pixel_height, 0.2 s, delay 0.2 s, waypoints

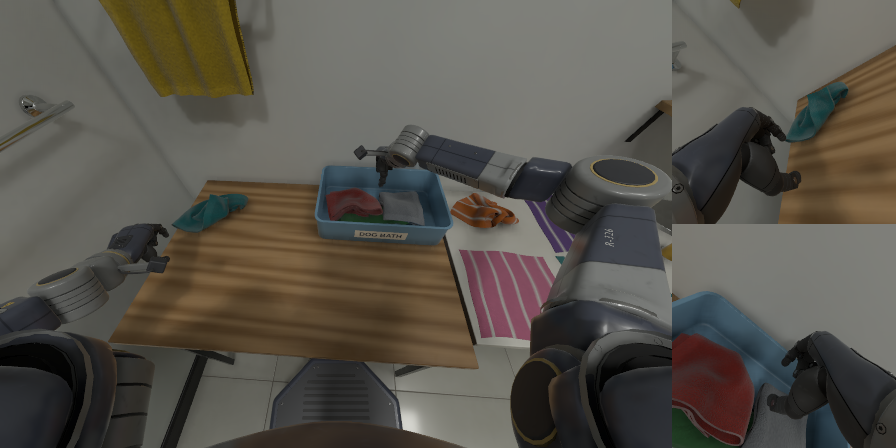R 141 473 564, 0 99 11, -3 -11 99, 29, tips 15 16 125, 15 77 126, 6 43 74, -10 40 66, -21 39 60. L -442 493 310, -9 93 36, 22 38 -90, 32, tips 15 -15 124, 15 -79 126, 6 -44 74, -10 -40 66, -22 -39 59. Base. Head 0 52. Camera 615, 0 79 61, 100 0 0

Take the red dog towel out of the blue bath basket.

R372175132499501500498t500502500i500499500m499500500r500501500l500499500 L164245122500501500499t500500500i500501500r500500499l500500499 B500500500 E501500
